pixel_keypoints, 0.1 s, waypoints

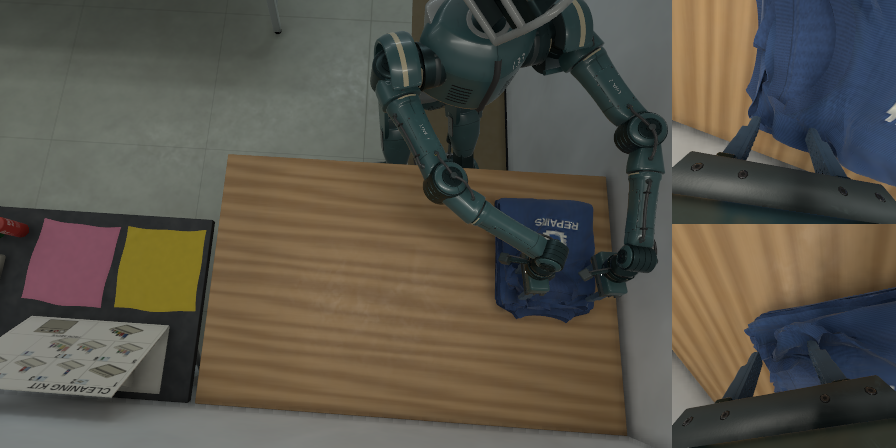R 520 167 1125, 8 45 89, 8 -89 44, 63. L 712 174 1132, 2 45 89, 7 -89 44, 64. Base. Camera 2018, -1 -22 -98

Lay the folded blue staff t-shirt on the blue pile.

R701568489687612490683569490 L778572489749572490756615490 B500500500
